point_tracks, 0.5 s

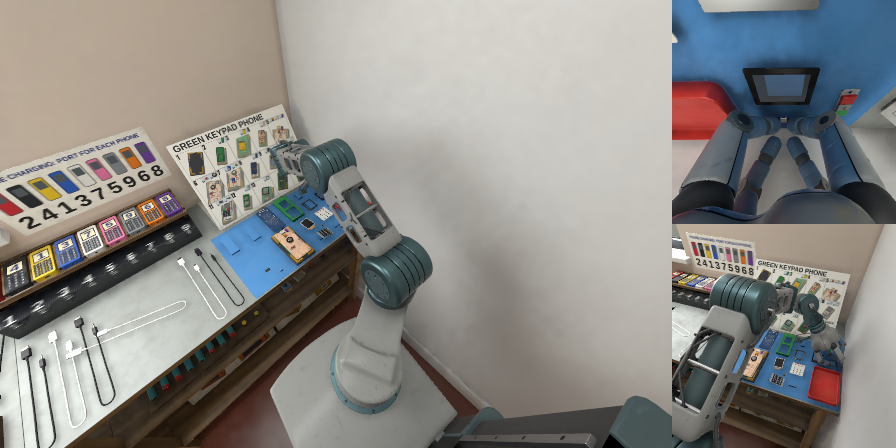R -4 -163 989, 44 22 87, -6 -96 27, 19, tips 0 -19 157, 19 0 157, 0 19 157, -18 0 157. Base. Camera 667, 0 -65 -76
0: (319.2, 170.3, 0.885)
1: (334.4, 186.9, 0.984)
2: (333.8, 178.0, 0.995)
3: (0.000, -0.019, 0.157)
4: (0.019, 0.000, 0.157)
5: (0.000, 0.019, 0.157)
6: (-0.018, 0.000, 0.157)
base: (0.000, 0.000, 0.000)

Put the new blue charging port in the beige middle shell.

0: (319.3, 170.4, 0.885)
1: (334.4, 185.9, 0.986)
2: (333.9, 179.1, 0.994)
3: (0.000, -0.015, 0.157)
4: (0.014, 0.000, 0.157)
5: (0.000, 0.014, 0.157)
6: (-0.013, 0.000, 0.157)
